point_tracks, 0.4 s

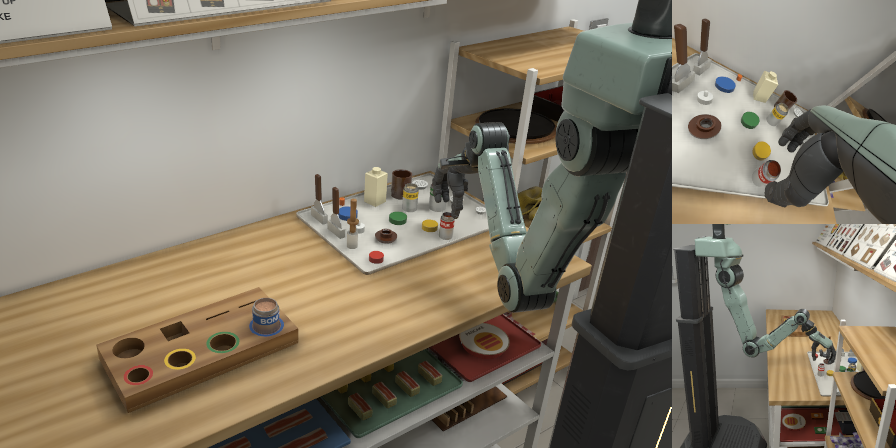R 287 -52 1723, -2 86 51, -25 -50 83, 64, tips 20 15 149, 31 97 150, 8 98 150, -14 48 80. Base. Camera 928, 2 -86 -51
0: (452.8, 159.9, 1.661)
1: (454.3, 210.6, 1.688)
2: (441.4, 195.0, 1.757)
3: (0.020, 0.015, 0.149)
4: (0.031, 0.097, 0.150)
5: (0.008, 0.098, 0.150)
6: (-0.014, 0.048, 0.080)
base: (0.000, 0.000, 0.000)

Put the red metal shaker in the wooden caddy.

0: (451.7, 172.0, 1.678)
1: (452.3, 221.0, 1.709)
2: (441.3, 207.1, 1.770)
3: (0.020, 0.020, 0.149)
4: (0.031, 0.092, 0.150)
5: (0.008, 0.093, 0.150)
6: (-0.014, 0.048, 0.079)
